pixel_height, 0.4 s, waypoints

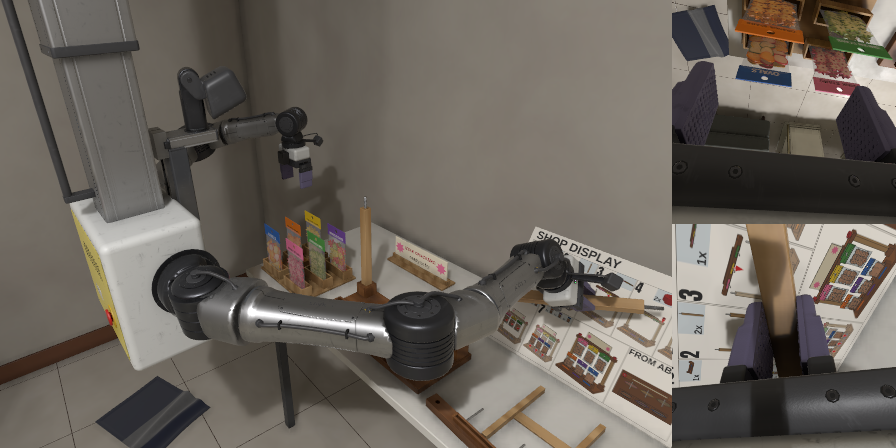R 478 579 799, 71 67 20, -30 55 -78, 21. L -140 497 1344, 0 100 0, 59 0 -80, 94. Camera 801, -2 44 90, 100 4 0

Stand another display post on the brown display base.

R562270259524466469488 L296178304
